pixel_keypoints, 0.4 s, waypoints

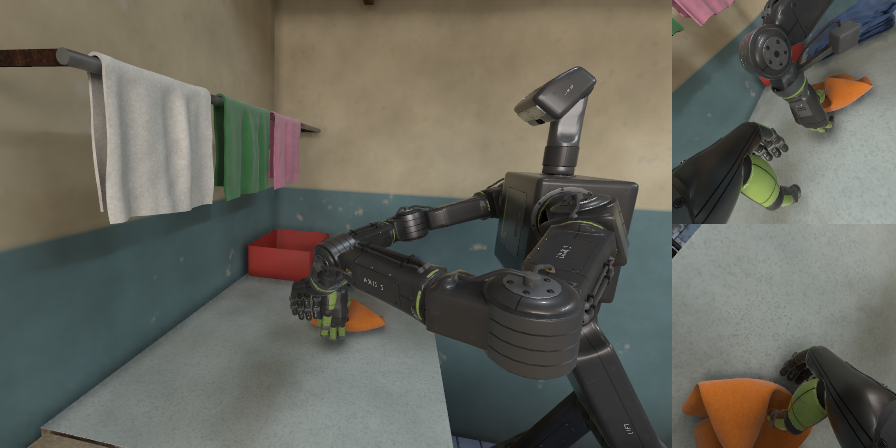R 20 268 908, 13 57 81, -20 82 -54, 50, tips 15 14 125, 21 80 125, 4 80 125, -12 80 122, -27 82 110. L -37 210 716, -7 96 29, 39 29 -87, 49, tips 14 -15 125, 21 -79 125, 4 -79 125, -13 -80 121, -28 -82 109. Base. Camera 487, 4 -98 -21

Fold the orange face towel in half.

R499606496507621492500662474t500495500i500505500m500505500r500505500l500504500 L485568500487657504476633496t500500500i500500500m500499500r500500500l500501500 B500500500
